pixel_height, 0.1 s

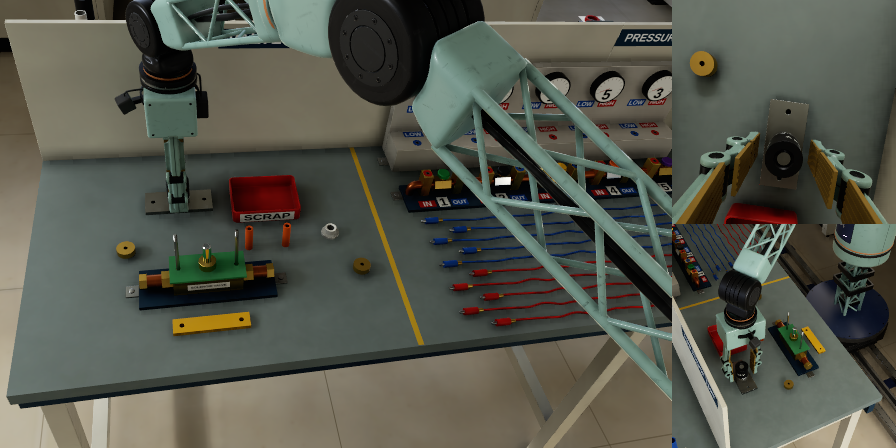R -203 833 882, 0 100 0, -21 0 98, 68. Camera 876, 8 71 70, 99 -12 0

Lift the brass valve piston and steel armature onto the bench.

R175166094500500500475
